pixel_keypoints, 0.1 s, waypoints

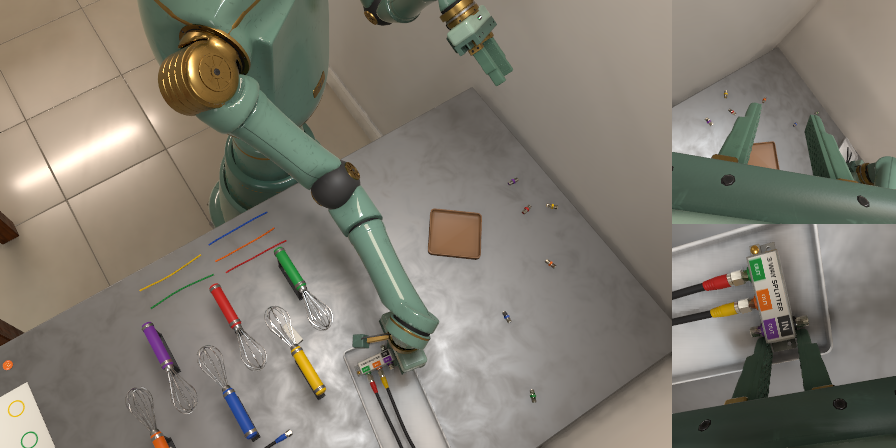R 120 259 1304, -5 42 91, -37 -85 37, 25. L 307 -280 1205, 60 78 18, -44 52 -74, 44. Base. Camera 1337, 0 -40 -92

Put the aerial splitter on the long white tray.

R568669508562698511558685504 L628193500659283500669265500 B500500501
